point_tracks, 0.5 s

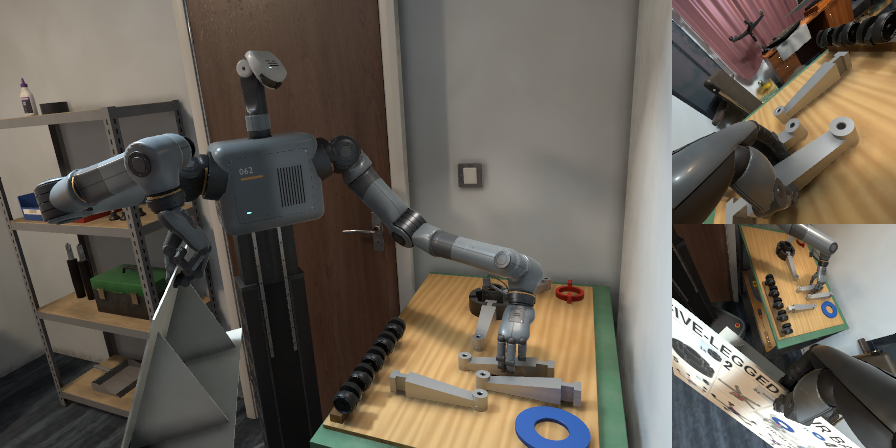R -297 97 890, -40 90 17, 90 35 26, 0, tips 17 40 123, 24 53 124, 6 53 124, -14 43 56. L 414 329 1151, 10 95 28, 47 -29 83, 30, tips 17 -25 123, 26 -72 124, 6 -71 124, -13 -40 64. Base. Camera 1545, -10 -96 -28
0: (197.5, 217.2, 0.869)
1: (169.4, 273.8, 0.887)
2: (180.0, 277.3, 0.893)
3: (0.017, 0.040, 0.123)
4: (0.024, 0.053, 0.124)
5: (0.006, 0.053, 0.124)
6: (-0.014, 0.043, 0.056)
10: (508.2, 315.4, 1.117)
11: (509.7, 355.1, 1.172)
12: (506.1, 366.2, 1.130)
13: (0.017, -0.025, 0.123)
14: (0.026, -0.072, 0.124)
15: (0.006, -0.071, 0.124)
16: (-0.013, -0.040, 0.064)
base: (0.000, 0.000, 0.000)

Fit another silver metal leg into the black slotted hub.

0: (197.6, 216.6, 0.870)
1: (169.3, 273.2, 0.888)
2: (180.0, 276.7, 0.893)
3: (0.026, 0.080, 0.100)
4: (0.022, 0.026, 0.109)
5: (0.006, 0.039, 0.117)
10: (505.9, 293.4, 1.113)
11: (507.0, 336.0, 1.161)
12: (504.5, 343.1, 1.132)
13: (0.019, -0.050, 0.115)
14: (0.025, -0.058, 0.121)
15: (0.006, -0.058, 0.120)
16: (-0.013, -0.040, 0.060)
